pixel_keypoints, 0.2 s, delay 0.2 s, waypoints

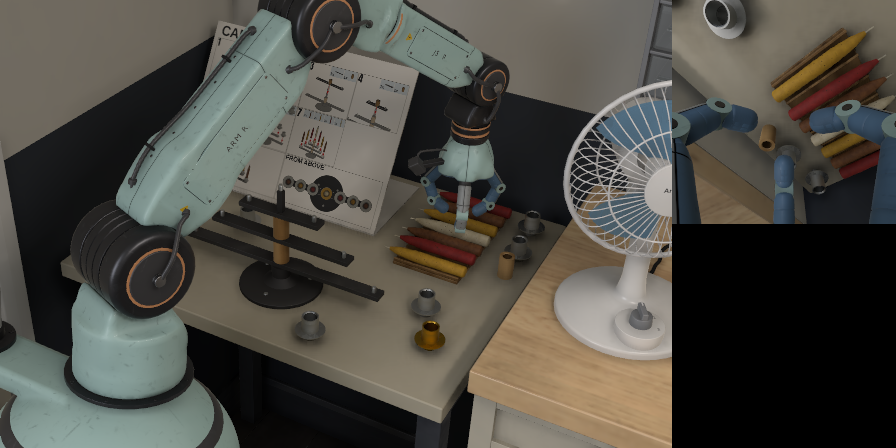R 201 -9 1695, -4 84 54, 11 -53 84, 47, tips 0 -32 133, 27 16 132, -27 16 132. Base. Camera 1039, 2 -83 -55

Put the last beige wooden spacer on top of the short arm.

R676419512670528513666495512t500500500i500500500m500500500
